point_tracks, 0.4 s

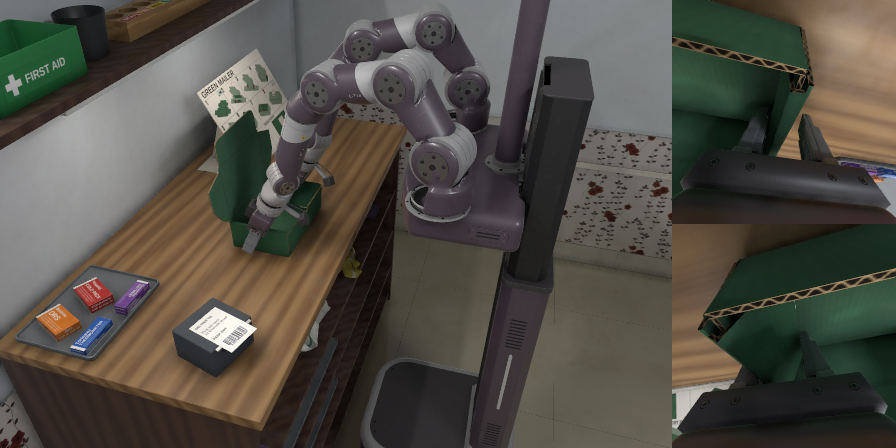R -137 -82 1639, -39 65 65, -35 55 -76, 44. L -211 45 1458, -40 68 62, -27 55 -79, 44. Base. Camera 908, -1 -82 -57
0: (301.9, 164.0, 1.562)
1: (291.6, 188.7, 1.664)
2: (282.4, 200.0, 1.615)
10: (267.4, 207.9, 1.384)
11: (247.0, 248.1, 1.433)
12: (256.8, 233.7, 1.483)
base: (0.000, 0.000, 0.000)

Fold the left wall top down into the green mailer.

0: (297.7, 153.6, 1.558)
1: (292.6, 184.5, 1.652)
2: (283.1, 194.1, 1.601)
10: (258.7, 199.2, 1.367)
11: (247.2, 241.8, 1.425)
12: (256.7, 225.7, 1.472)
